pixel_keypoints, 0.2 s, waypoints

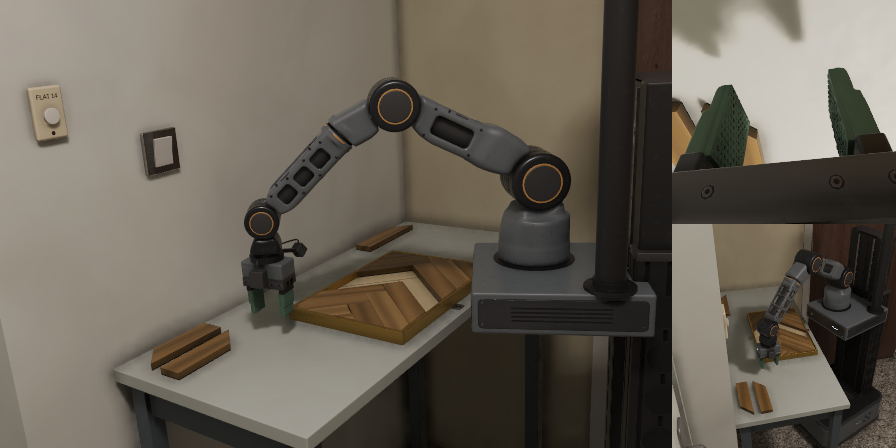R -131 170 1427, 7 96 27, 89 6 -45, 58. Base. Camera 602, -7 -96 -27

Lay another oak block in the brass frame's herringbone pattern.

R388557473380636475410646470 B500500500
